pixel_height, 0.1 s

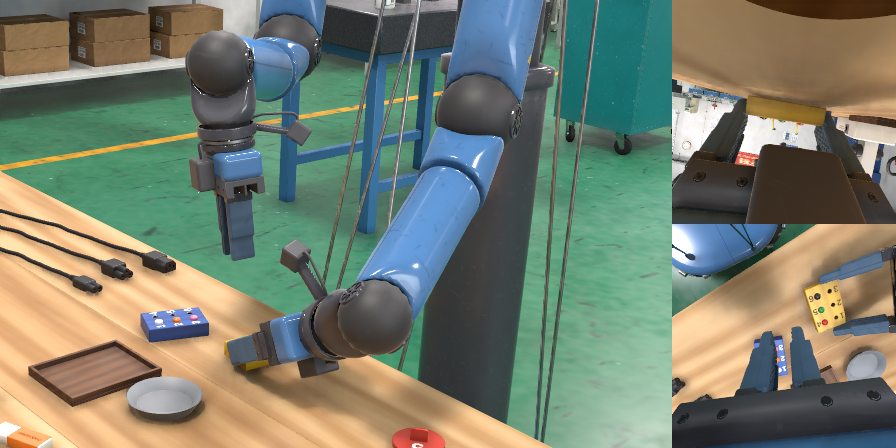R -94 464 1223, 12 99 -5, 42 -10 -90, 19. L -49 555 1144, -51 50 70, -81 0 -59, 74. Camera 579, 2 33 94, 100 -5 0

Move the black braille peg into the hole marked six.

R229240115498512491500 L267346021500500500515
